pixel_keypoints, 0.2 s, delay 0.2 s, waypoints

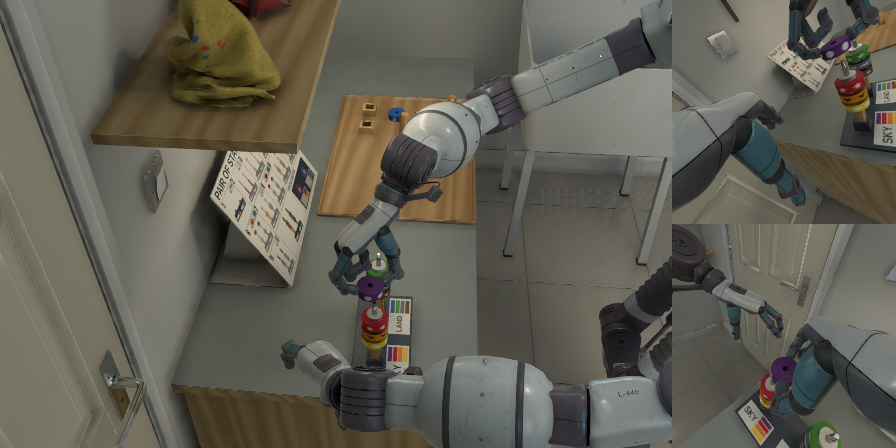R 62 123 1364, 13 93 34, -93 23 -28, 27, tips 24 26 134, 25 90 135, 9 56 78. L -28 292 1288, -11 58 80, 58 69 -42, 119, tips 22 14 152, 30 -130 154, 6 -130 154. Base. Camera 1225, -4 -74 -67

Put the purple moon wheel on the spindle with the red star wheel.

R530526497544611496528617499t500509498i501492498m500500500 L490701500506792500461699500m500500500 B500500500
